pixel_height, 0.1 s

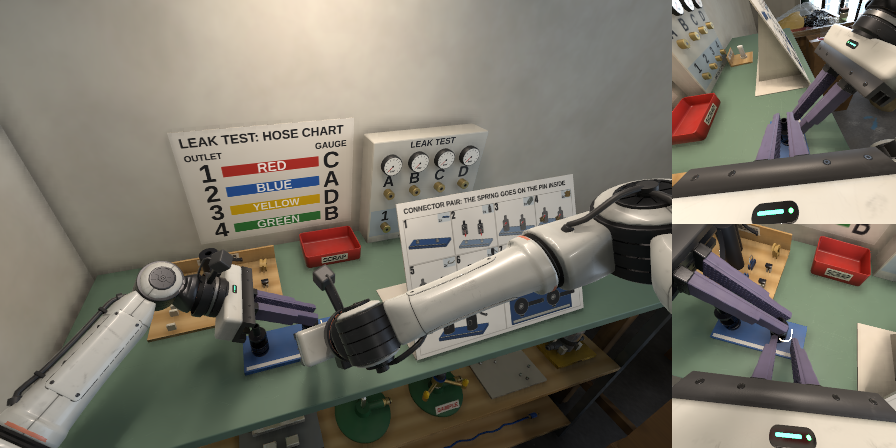R -28 508 371, -25 79 56, 91 0 40, 24. L -51 473 391, 83 51 22, 26 0 -97, 12. Base. Camera 555, 0 56 83, 100 0 0

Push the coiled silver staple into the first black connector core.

R321335047500500500494 L308313082500500500496 B500500500
